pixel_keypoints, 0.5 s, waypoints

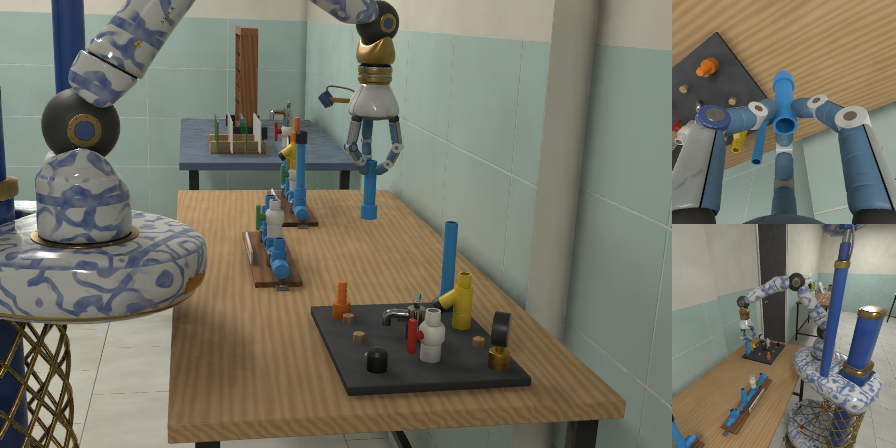R 62 -102 1470, -3 97 25, 77 -14 63, 15, tips 0 -15 144, 14 8 144, -13 8 144. Base. Camera 1259, 3 -97 -25

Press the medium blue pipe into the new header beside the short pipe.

R479299610468390607485388607t500523485i469483475m530483476 B500500500
